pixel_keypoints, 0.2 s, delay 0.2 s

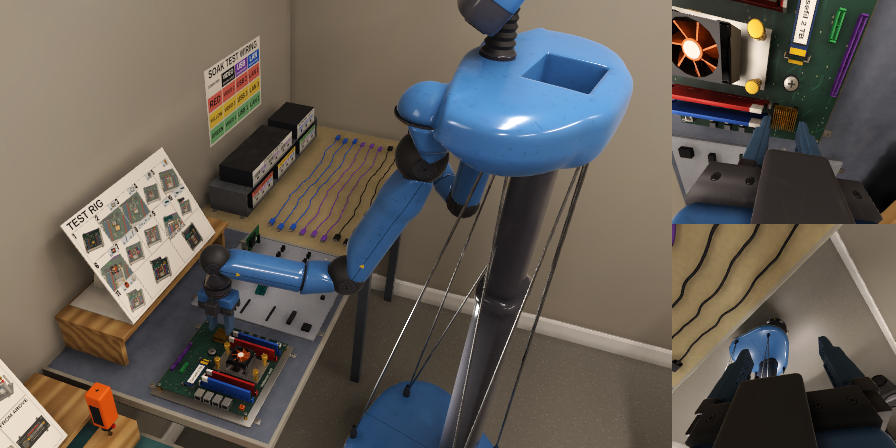R 269 -128 2080, -5 82 58, 77 -33 54, 94. L -301 268 1529, -5 82 58, -94 -23 24, 37. Base. Camera 1178, 5 -82 -58

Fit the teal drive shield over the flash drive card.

R578401500 L395567534388612533409621533 B500500500
